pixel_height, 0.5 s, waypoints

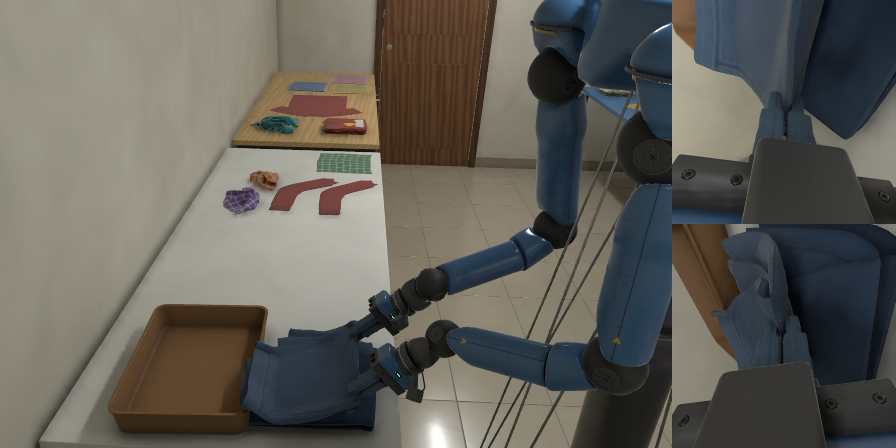R 65 858 1103, -76 65 1, 65 76 -3, 6. L 58 858 908, -77 64 1, 64 77 -3, 7. Base. Camera 950, 1 45 89, 100 -2 0

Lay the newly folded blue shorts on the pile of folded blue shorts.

R363337078500501504499 L364395079500500504499 B500500500
